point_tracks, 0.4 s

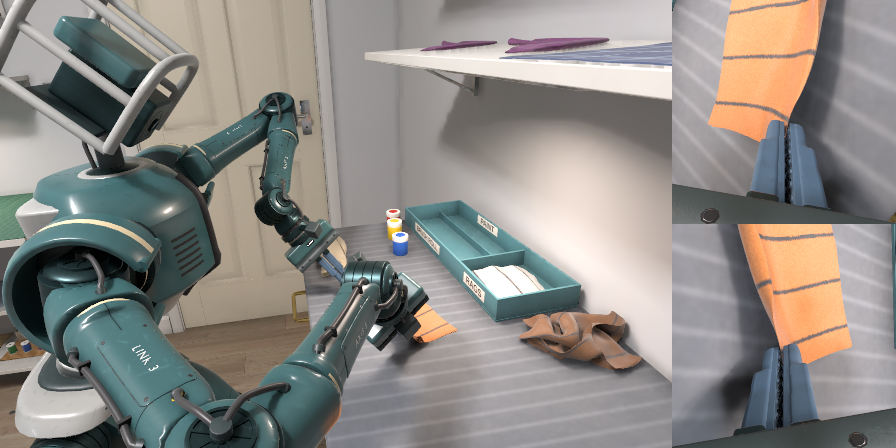R 119 179 734, 36 48 80, 70 -71 11, 2. L 14 112 919, 68 70 22, -70 71 -13, 2. Base. Camera 498, -7 -92 -39
0: (386.2, 305.0, 0.638)
1: (400.2, 332.5, 0.733)
2: (409.0, 323.0, 0.735)
10: (302.7, 236.2, 0.893)
11: (337.9, 279.1, 0.918)
12: (345.2, 271.6, 0.921)
base: (0.000, 0.000, 0.000)

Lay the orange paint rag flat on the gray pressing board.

0: (381.1, 312.0, 0.637)
1: (394.2, 340.2, 0.731)
2: (403.7, 330.4, 0.734)
10: (299.3, 241.0, 0.892)
11: (332.7, 285.4, 0.916)
12: (341.3, 277.0, 0.920)
